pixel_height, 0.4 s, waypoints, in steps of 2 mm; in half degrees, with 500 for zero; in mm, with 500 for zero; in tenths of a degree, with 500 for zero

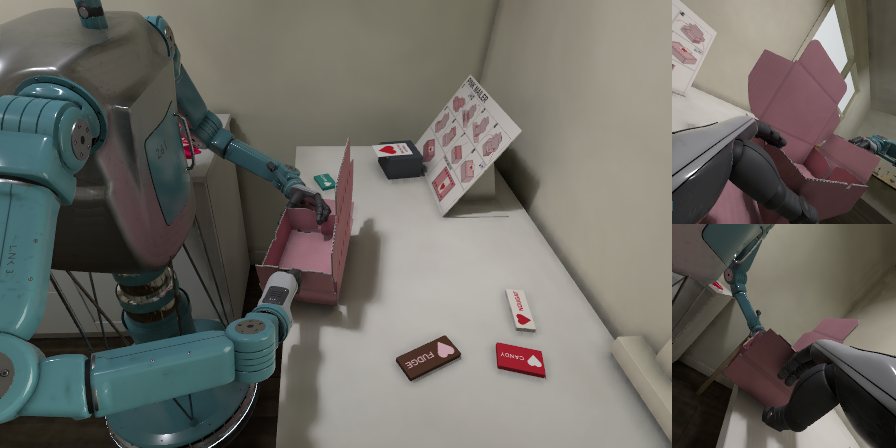R -80 601 525, 11 87 48, 19 -49 85, 43, tips 15 18 124, 21 76 125, 4 76 125. L -75 640 836, -18 16 -97, -95 23 22, 89, tips 16 7 124, 22 -96 126, 11 -96 125. Base. Camera 1446, 1 61 79, 100 -2 0

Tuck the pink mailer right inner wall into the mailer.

R293273435462496508501t500501500i500500500m500501500 L301222399501500505498t499498501i499501500m494501500 B500500500
